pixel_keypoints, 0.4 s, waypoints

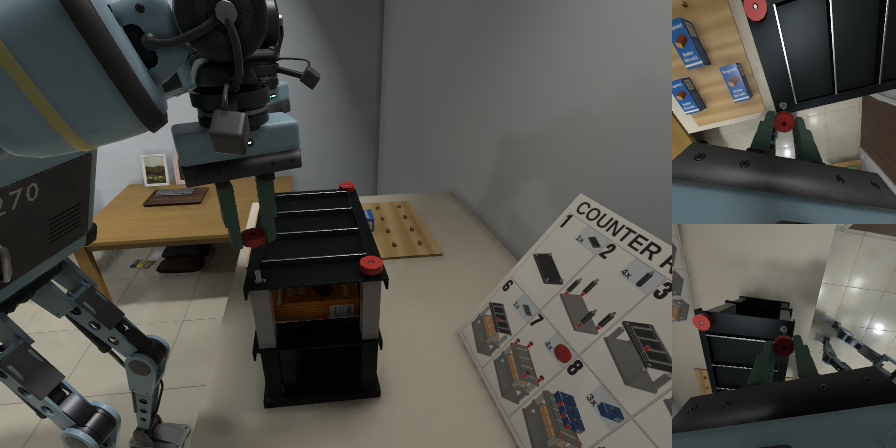R -93 9 395, 2 87 49, -90 23 -37, 26. L -117 -107 607, 2 88 48, -37 46 -81, 27. Base. Camera 1307, -2 -88 -48

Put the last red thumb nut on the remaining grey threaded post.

R398351507425510493407516516 L422297503428411521434405485 B500500500
